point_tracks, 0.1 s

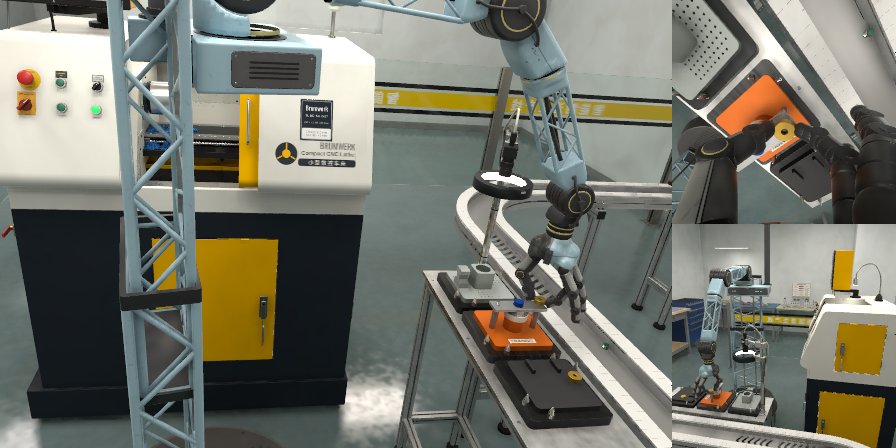R 519 183 1373, -8 90 43, 82 30 -48, 24, tips 0 -24 175, 30 95 176, 0 23 177, -30 94 176. Base. Camera 799, 9 -91 -42
0: (551.7, 253.8, 1.322)
1: (531.2, 292.2, 1.383)
2: (548.6, 298.5, 1.362)
3: (0.000, -0.024, 0.175)
4: (0.030, 0.095, 0.176)
5: (0.000, 0.023, 0.177)
6: (-0.030, 0.094, 0.176)
base: (0.000, 0.000, 0.000)

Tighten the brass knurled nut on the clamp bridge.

0: (551.5, 253.9, 1.321)
1: (535.4, 292.7, 1.383)
2: (543.9, 298.5, 1.360)
3: (0.000, -0.013, 0.171)
5: (0.000, 0.005, 0.171)
6: (-0.030, 0.095, 0.176)
